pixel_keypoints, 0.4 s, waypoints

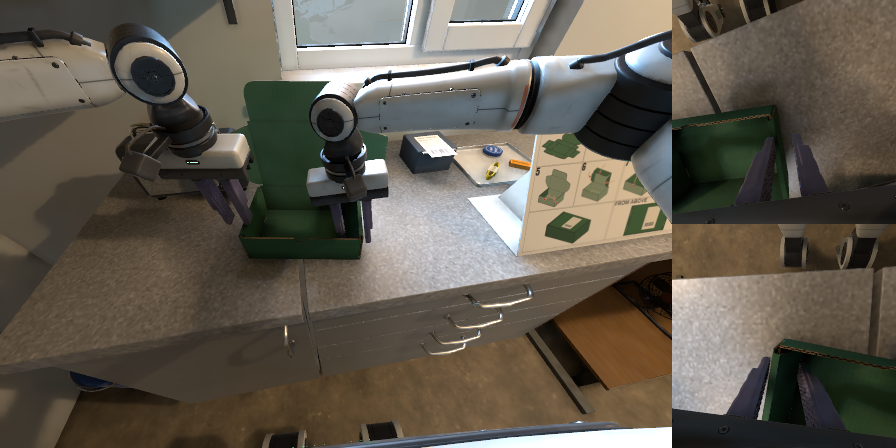R 41 27 494, 15 68 72, -99 11 10, 40. L -192 -15 455, 2 59 81, -100 0 3, 24. Base. Head -5 47. Camera 410, 0 -68 -73

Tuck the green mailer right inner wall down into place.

R510457517534516508508523514 L377427531392494523414494524 B500500500
